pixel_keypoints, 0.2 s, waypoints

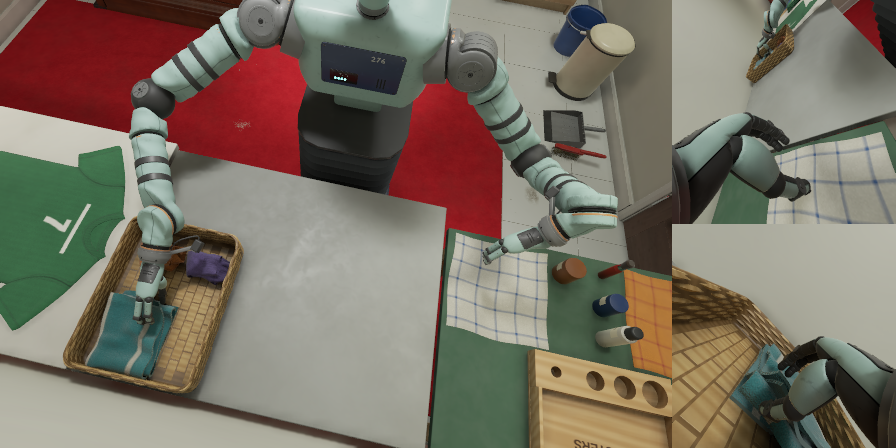R -400 190 809, -14 79 60, -14 59 -80, 44, tips 12 11 105, 18 67 105, 3 68 105. L 372 67 829, -6 43 90, 95 -26 19, 50, tips 12 -8 105, 18 -70 105, 4 -71 105. Base. Camera 883, 6 -42 -91

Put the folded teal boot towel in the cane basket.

R309573492325615490311645496t500500500i500500500m500500500 L689511500675535501647549499t500500500i500500500m500500500 B500500500
